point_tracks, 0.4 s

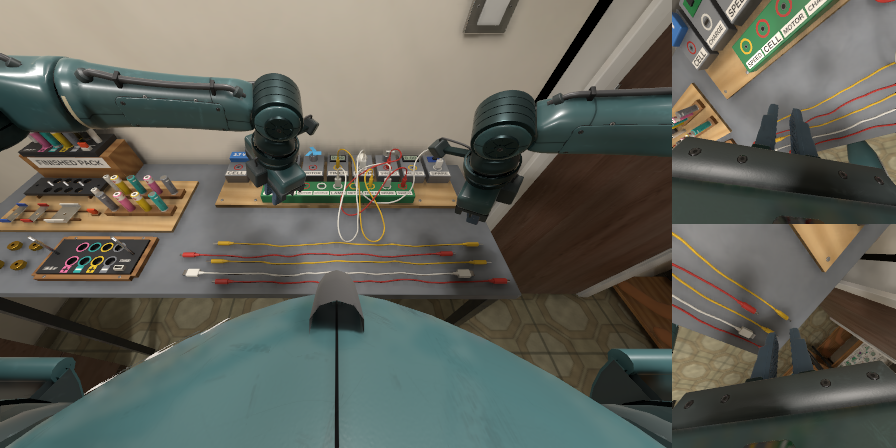R 269 -21 458, 33 46 82, 53 -81 24, 17. L -127 -61 484, -25 41 88, 62 77 -18, 17. Base. Head 0 52. Camera 475, 0 -62 -79
0: (486.7, 172.4, 0.359)
1: (471.0, 219.7, 0.453)
2: (478.4, 204.4, 0.462)
10: (274.5, 154.2, 0.379)
11: (277.8, 199.9, 0.481)
12: (267.5, 186.5, 0.488)
base: (0.000, 0.000, 0.000)
head: (0.002, 0.906)

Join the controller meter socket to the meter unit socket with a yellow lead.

0: (460.1, 185.6, 0.402)
1: (468.1, 229.0, 0.479)
2: (468.9, 213.5, 0.494)
10: (260.1, 168.3, 0.393)
11: (247.0, 214.8, 0.474)
12: (244.0, 199.4, 0.488)
